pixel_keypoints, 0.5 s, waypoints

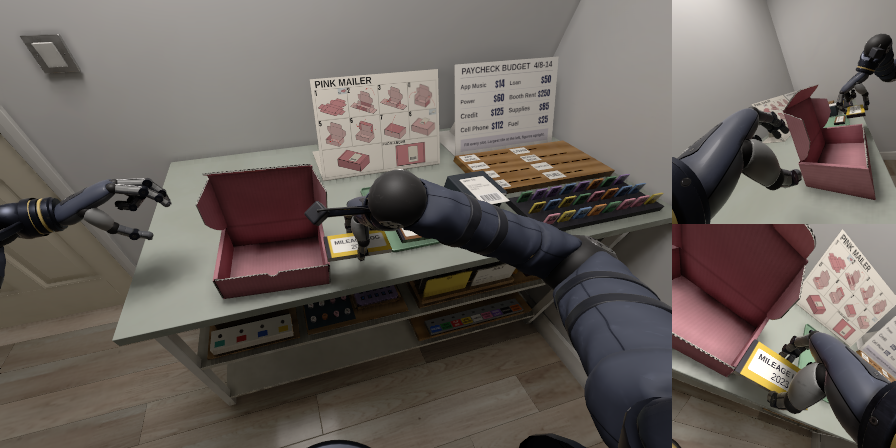R 44 36 556, 0 71 70, -17 -69 70, 53, tips 15 13 124, 24 81 125, 7 81 125, -10 43 56, -22 41 51. L -351 -13 529, 72 36 59, -49 87 6, 59, tips 15 -10 125, 24 -84 126, 6 -84 125, -10 -40 66, -22 -39 60. Base. Head -12 45. Camera 1330, 0 -71 -70

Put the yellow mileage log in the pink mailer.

R443466485453552496451519479t501521497i499490499m500490498r500500500l501499501 L254439601323491536332430547t500500500i500500500m500500500r500500500l500500500 B500500500
